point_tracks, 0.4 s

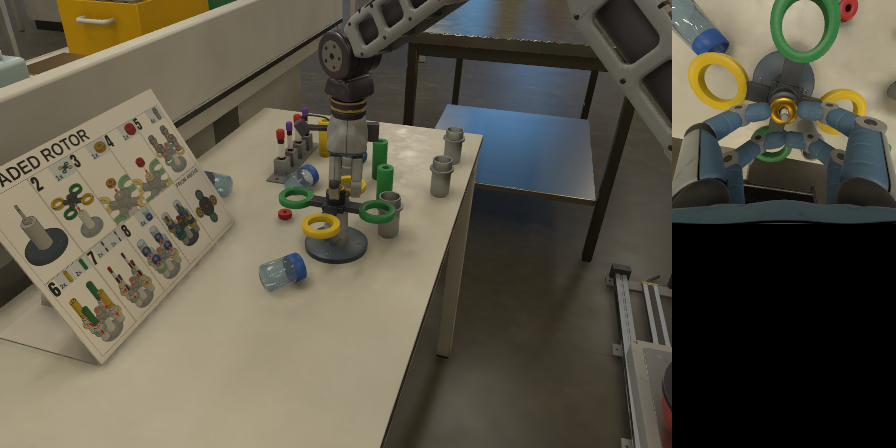R 17 -57 1020, -2 85 53, 5 -53 85, 24, tips 18 -20 131, 18 21 131, -18 6 130, -18 -6 130. Base. Camera 601, 0 -85 -52
0: (346.7, 129.3, 0.957)
1: (344.2, 197.6, 1.002)
2: (345.1, 185.7, 1.039)
3: (0.018, -0.020, 0.131)
4: (0.018, 0.021, 0.131)
5: (-0.018, 0.006, 0.130)
6: (-0.018, -0.006, 0.130)
base: (0.000, 0.000, 0.000)

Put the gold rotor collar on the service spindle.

0: (346.7, 129.0, 0.956)
1: (344.1, 197.8, 1.000)
2: (345.1, 185.0, 1.040)
3: (0.018, -0.022, 0.131)
4: (0.018, 0.022, 0.130)
5: (-0.018, 0.008, 0.131)
6: (-0.018, -0.008, 0.131)
